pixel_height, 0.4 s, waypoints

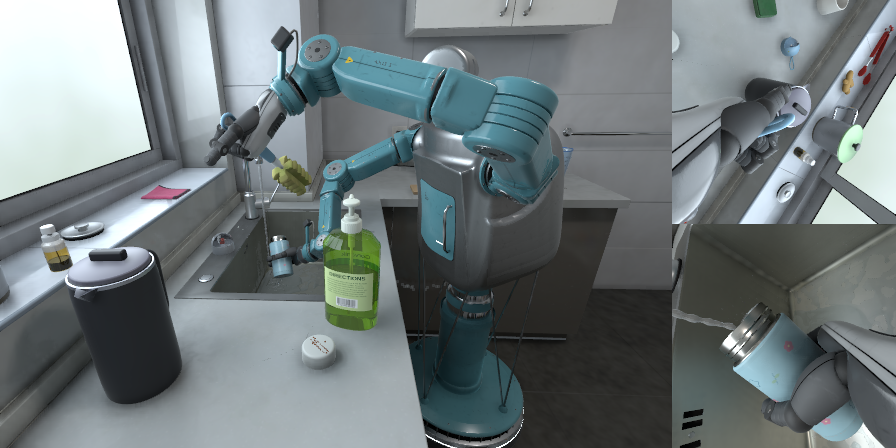R -226 558 1007, -98 14 -15, -2 67 74, 26, tips 14 22 122, 21 67 122, 5 59 124. L -213 73 533, -100 0 2, 1 -93 37, 0, tips 64 -96 79, 22 -45 60, 4 -44 55. Base. Camera 695, -1 39 92, 100 1 0

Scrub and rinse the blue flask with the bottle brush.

R266251176422506523485t504536489i499483496m500488496 L196133622500500500500t499500500i500497495m501495496
